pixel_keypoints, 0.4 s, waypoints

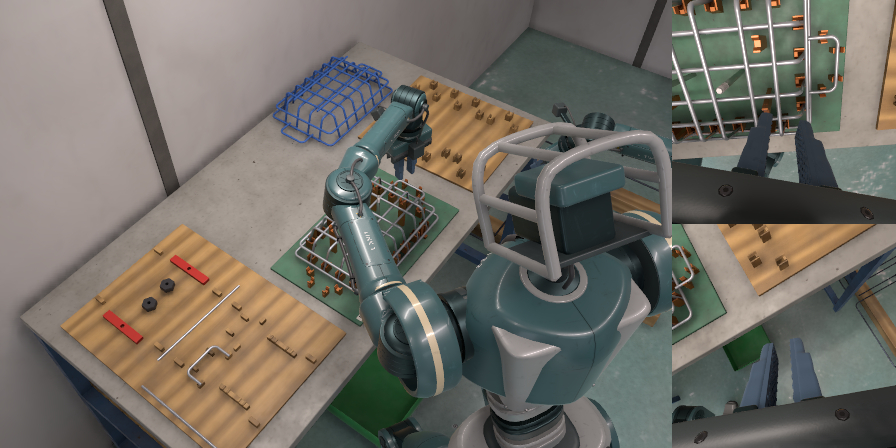R 475 -137 1542, -26 25 93, 82 -45 35, 14. L 163 -125 1560, 4 64 77, 82 -46 34, 24. Base. Camera 1290, -3 -64 -77

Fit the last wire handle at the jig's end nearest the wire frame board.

R732384500 L570363500 B490563458
